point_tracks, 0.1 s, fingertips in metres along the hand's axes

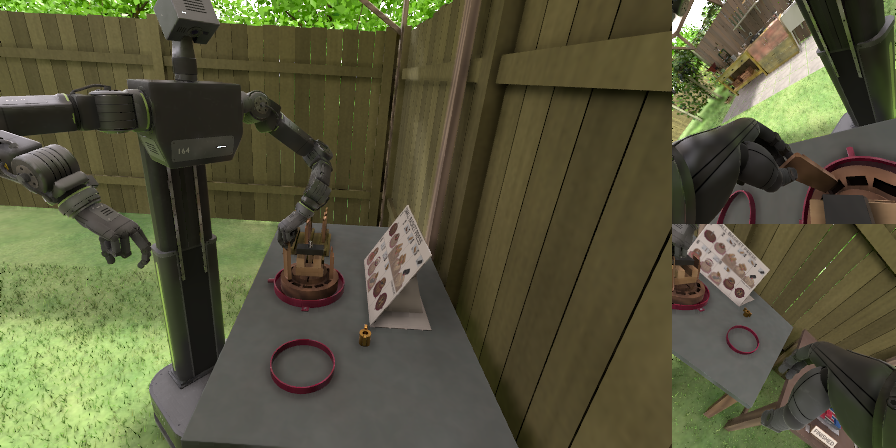R -403 68 670, -4 92 39, 100 6 -4, 50, tips 13 8 105, 20 70 105, 5 71 105, -8 33 55, -17 32 50. L -160 66 1156, -5 92 40, 88 -15 45, 5, tips 12 -30 104, 20 -48 105, 5 -47 105, -9 -35 50, -18 -34 45. Base. Camera 715, 5 -92 -39
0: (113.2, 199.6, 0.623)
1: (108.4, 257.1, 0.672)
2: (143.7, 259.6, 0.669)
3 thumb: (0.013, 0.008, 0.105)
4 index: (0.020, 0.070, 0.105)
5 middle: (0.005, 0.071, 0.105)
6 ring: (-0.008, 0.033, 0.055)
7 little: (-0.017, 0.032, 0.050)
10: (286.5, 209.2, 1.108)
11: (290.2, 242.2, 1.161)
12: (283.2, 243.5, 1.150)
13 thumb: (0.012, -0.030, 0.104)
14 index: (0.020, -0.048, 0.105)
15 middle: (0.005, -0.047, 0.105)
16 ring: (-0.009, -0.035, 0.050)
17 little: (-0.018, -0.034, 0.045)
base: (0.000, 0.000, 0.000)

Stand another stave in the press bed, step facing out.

0: (113.2, 199.7, 0.623)
1: (108.4, 257.2, 0.672)
2: (143.6, 259.7, 0.669)
3 thumb: (0.012, 0.008, 0.105)
4 index: (0.020, 0.071, 0.105)
5 middle: (0.005, 0.070, 0.105)
7 little: (-0.018, 0.032, 0.049)
10: (287.5, 209.6, 1.111)
11: (290.4, 242.7, 1.163)
12: (284.7, 243.7, 1.154)
13 thumb: (0.012, -0.035, 0.103)
14 index: (0.019, -0.046, 0.104)
15 middle: (0.005, -0.044, 0.103)
16 ring: (-0.009, -0.035, 0.049)
